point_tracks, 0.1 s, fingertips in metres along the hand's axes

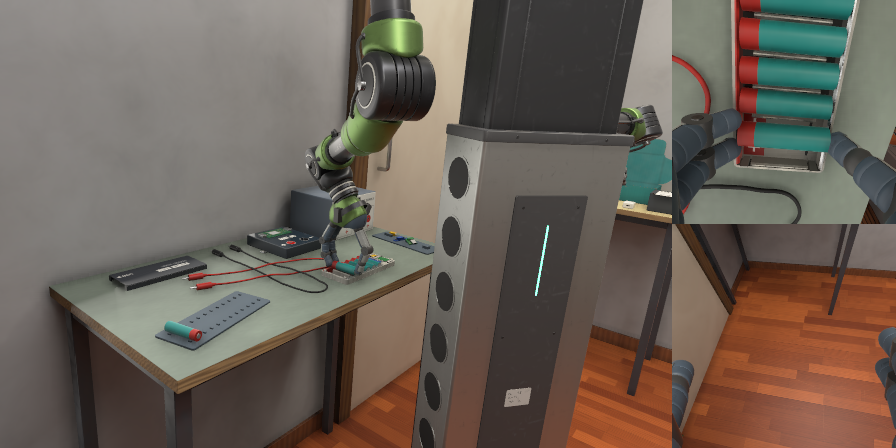R 709 -137 1337, 31 46 83, 89 16 -42, 126, tips 0 -75 146, 12 74 147, -12 74 147. L 21 88 1087, -5 96 26, 76 21 -62, 59, tips 0 38 145, 12 -38 147, -12 -38 147. Base. Camera 404, 5 -96 -27
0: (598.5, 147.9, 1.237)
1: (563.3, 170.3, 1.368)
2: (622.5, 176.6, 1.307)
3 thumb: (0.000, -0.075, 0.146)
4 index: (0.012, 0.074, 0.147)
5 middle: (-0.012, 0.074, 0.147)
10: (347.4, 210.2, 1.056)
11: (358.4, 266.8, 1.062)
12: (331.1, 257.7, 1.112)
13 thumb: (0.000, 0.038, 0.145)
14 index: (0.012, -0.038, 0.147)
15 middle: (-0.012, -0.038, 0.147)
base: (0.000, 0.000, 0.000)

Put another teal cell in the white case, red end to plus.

0: (598.5, 147.9, 1.237)
1: (563.3, 170.3, 1.368)
2: (622.5, 176.7, 1.307)
10: (347.3, 211.7, 1.056)
11: (355.6, 267.4, 1.068)
12: (333.4, 260.0, 1.108)
13 thumb: (0.000, 0.029, 0.144)
14 index: (0.012, -0.031, 0.146)
15 middle: (-0.012, -0.030, 0.146)
